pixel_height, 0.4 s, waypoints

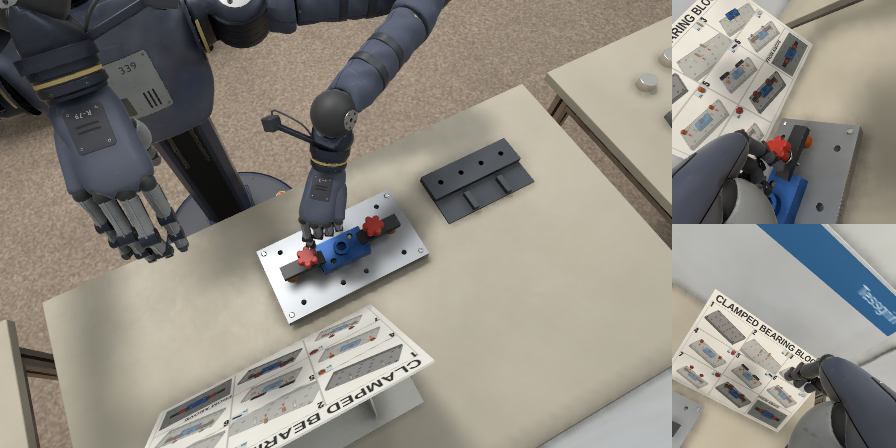R -213 421 224, 0 100 0, 37 0 -93, 96, tips 15 -12 123, 21 106 124, 4 106 125, -13 107 122, -28 104 102. L -70 736 332, 0 100 1, 24 0 97, 49, tips 15 -2 124, 14 -89 126, 7 -43 74, -10 -40 66, -21 -39 59. Base. Camera 825, -5 91 41, 100 5 0

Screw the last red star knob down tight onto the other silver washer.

R163200403 L320235089500499500504t501501500i499491498m500500500r500500500l499500500 B500500500
